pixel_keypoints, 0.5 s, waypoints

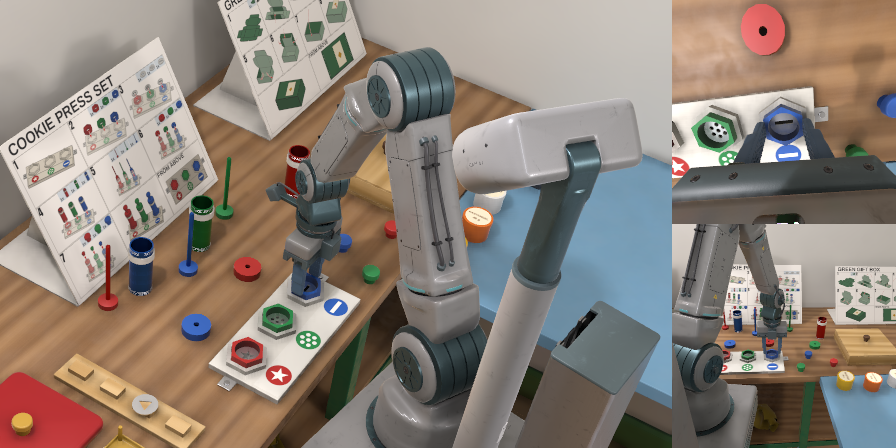R -51 94 1912, -13 74 66, 51 -51 69, 47. Base. Camera 1367, 13 -75 -65

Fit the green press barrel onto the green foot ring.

R463455489447556486464516493 B500500500
